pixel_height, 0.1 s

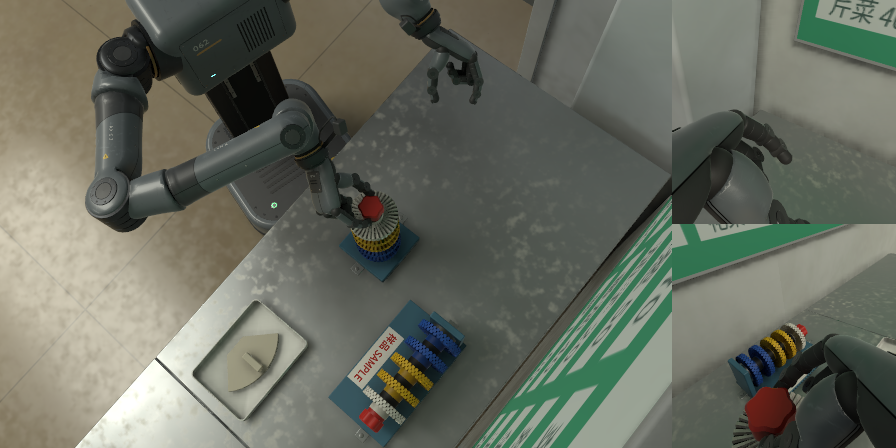R -100 1276 421, 66 74 -9, -23 9 -97, 26, tips 17 17 124, 26 73 125, 6 45 63, -14 42 56. L 79 1261 642, -6 72 -69, -100 -9 -1, 37, tips 17 -10 123, 27 -83 125, 6 -44 75, -13 -40 67. Base. Camera 1534, -12 95 29, 99 12 0

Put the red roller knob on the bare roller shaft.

R364207254500496502501t499499500i500501500m500500500r500500500 L453094272500500500499t500500500i500500500m500500500r500499499
